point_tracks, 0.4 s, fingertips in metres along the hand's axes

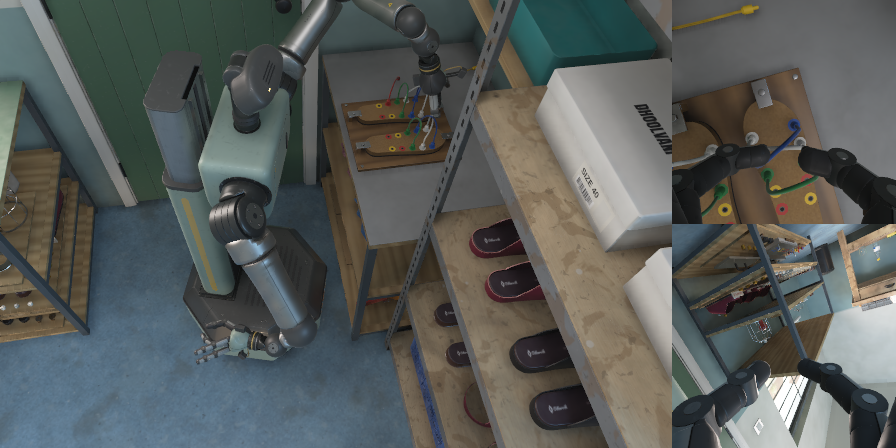R -420 352 1747, -98 -16 14, -21 61 -76, 22, tips 0 -21 145, 23 103 129, 0 19 147, -23 103 129. L 307 -342 1596, 29 63 72, -18 78 -60, 21, tips 0 20 129, 23 -102 129, 0 -18 131, -23 -102 129. Base. Camera 2089, 4 -54 -84
0: (241.7, 337.4, 1.730)
1: (209.3, 325.4, 1.763)
2: (204.3, 335.3, 1.731)
3 thumb: (0.000, -0.021, 0.145)
4 index: (0.023, 0.103, 0.129)
5 middle: (0.000, 0.019, 0.147)
6 ring: (-0.023, 0.103, 0.129)
10: (431.0, 75.8, 1.510)
11: (436.9, 113.4, 1.584)
12: (437.8, 104.6, 1.608)
13 thumb: (0.000, 0.020, 0.129)
14 index: (0.023, -0.102, 0.129)
15 middle: (0.000, -0.018, 0.131)
16 ring: (-0.023, -0.102, 0.129)
base: (0.000, 0.000, 0.000)

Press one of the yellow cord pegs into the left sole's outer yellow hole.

0: (241.8, 337.4, 1.730)
1: (209.4, 325.4, 1.763)
2: (204.4, 335.3, 1.731)
5 middle: (0.000, 0.019, 0.146)
10: (431.0, 75.8, 1.510)
11: (436.9, 113.4, 1.584)
12: (437.8, 104.6, 1.609)
13 thumb: (0.000, 0.021, 0.129)
15 middle: (0.000, -0.019, 0.130)
16 ring: (-0.023, -0.102, 0.130)
base: (-0.002, 0.041, -0.171)
